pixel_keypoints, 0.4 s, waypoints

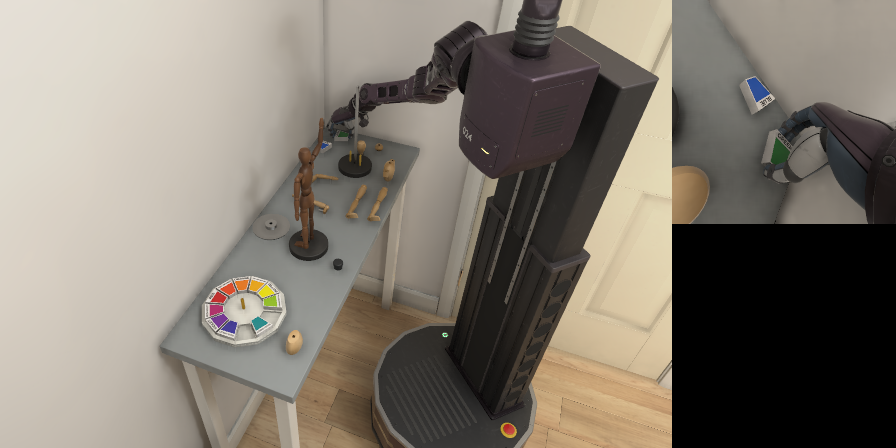R 18 -292 1789, 4 58 81, -96 -19 18, 40, tips 13 12 105, 20 64 106, 5 64 106, -8 34 55, -18 33 50. Base. Camera 1042, 0 -72 -69

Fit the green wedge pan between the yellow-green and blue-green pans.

R510312475517357477505353475t501514498i499494499m500493498r500500498l500500498 B500500500
